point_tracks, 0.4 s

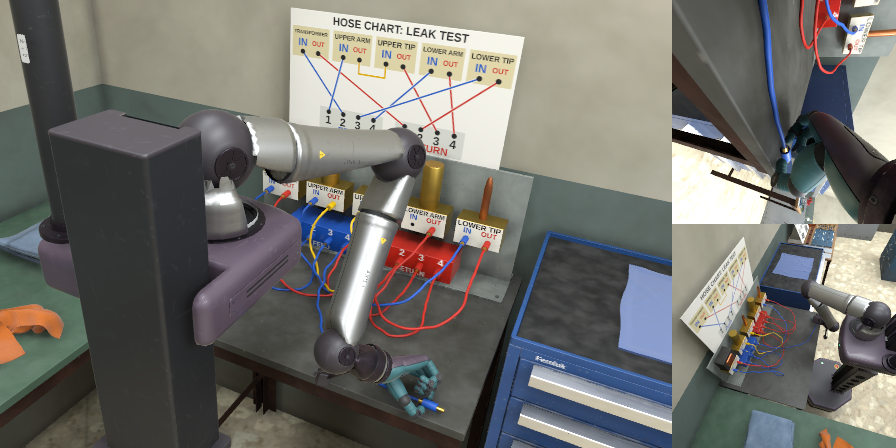R 174 340 1084, 61 79 0, 49 -39 78, 15, tips 17 26 106, 17 68 108, 7 44 75, -10 40 66, -22 39 59. Base. Camera 802, 5 -88 -47
0: (389.3, 355.5, 1.083)
1: (425.6, 412.7, 1.070)
2: (432.5, 400.8, 1.097)
3: (0.017, 0.026, 0.106)
4: (0.017, 0.068, 0.108)
5: (0.007, 0.044, 0.075)
6: (-0.010, 0.040, 0.066)
7: (-0.022, 0.039, 0.059)
base: (0.000, 0.000, 0.000)

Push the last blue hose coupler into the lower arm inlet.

0: (389.3, 355.7, 1.083)
1: (426.3, 411.6, 1.073)
2: (431.7, 402.3, 1.094)
3: (0.018, 0.031, 0.106)
4: (0.018, 0.061, 0.108)
7: (-0.021, 0.040, 0.059)
